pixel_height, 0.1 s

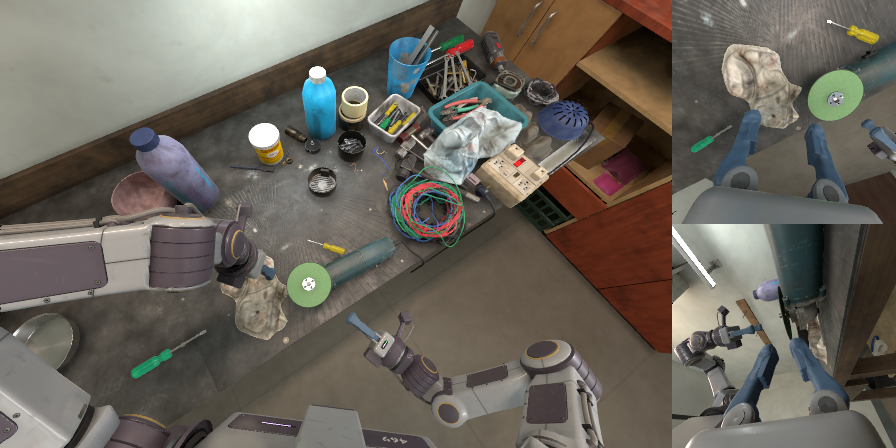R 39 624 9, -79 -4 62, -3 100 2, 14. L -162 507 102, 0 100 0, 96 0 -29, 50. Base. Camera 691, 0 93 36, 100 0 0

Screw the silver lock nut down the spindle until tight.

done
